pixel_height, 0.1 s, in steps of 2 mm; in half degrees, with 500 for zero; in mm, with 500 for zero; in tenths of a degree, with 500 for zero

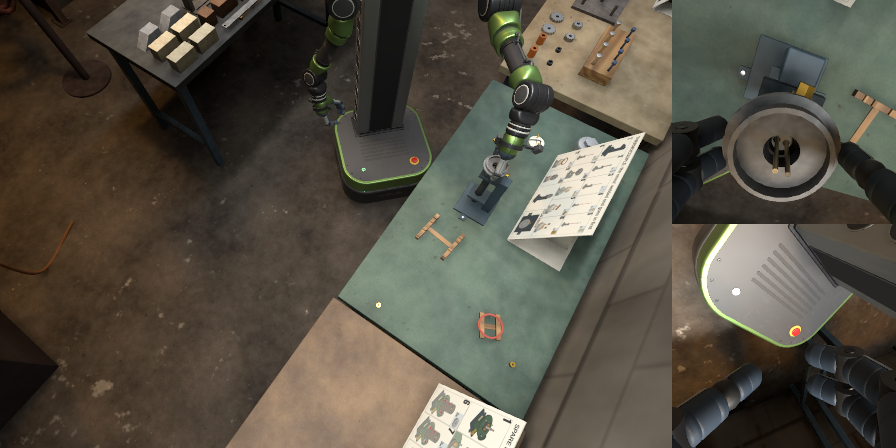R -17 1397 1114, 52 84 14, 42 -40 81, 29, tips 0 -24 145, 12 23 147, -12 23 146. L 468 1052 649, 0 100 -1, -37 -1 -93, 72, tips 0 44 145, 12 -45 146, -12 -45 146. Base. Camera 2042, -2 92 40, 100 2 0

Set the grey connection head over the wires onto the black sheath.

R337116322500500500499i500500500m500500500 L495165495496565502486t500498500i500501500m500502500 B500500500
